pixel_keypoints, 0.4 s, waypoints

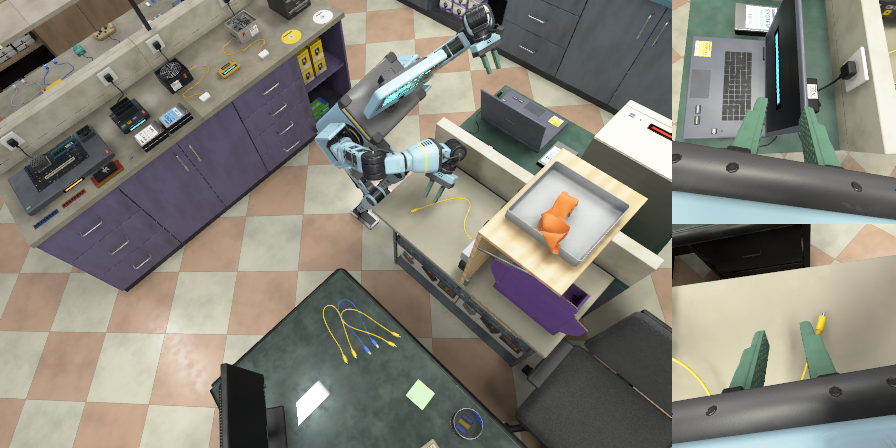R 379 -107 1645, -32 82 48, -75 -53 40, 34. L 636 -628 1661, 45 82 35, -85 52 -12, 34. Base. Camera 1677, -14 -45 -88

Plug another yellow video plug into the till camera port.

R607423505593462511585448514 L646224500 B500500500
